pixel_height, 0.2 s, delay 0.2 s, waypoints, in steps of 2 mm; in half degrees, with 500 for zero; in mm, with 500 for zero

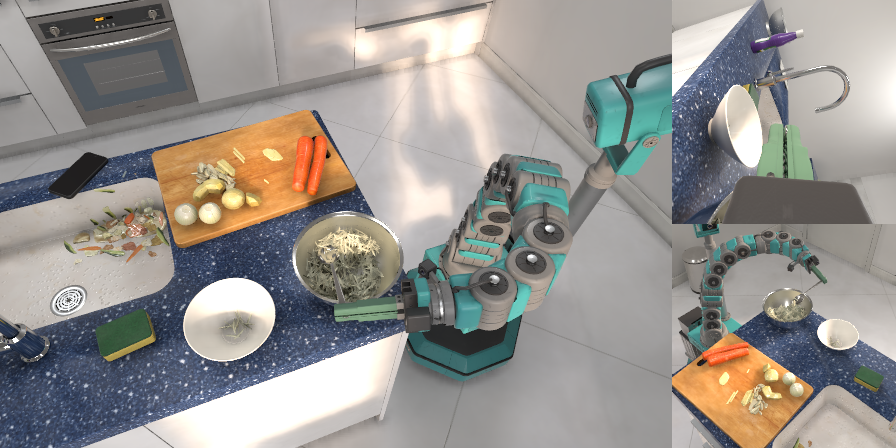R 8 651 326, -99 10 -5, -11 -93 34, 1. Camera 1695, 0 79 61, 100 0 0

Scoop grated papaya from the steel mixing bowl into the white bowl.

R360302514496511498499
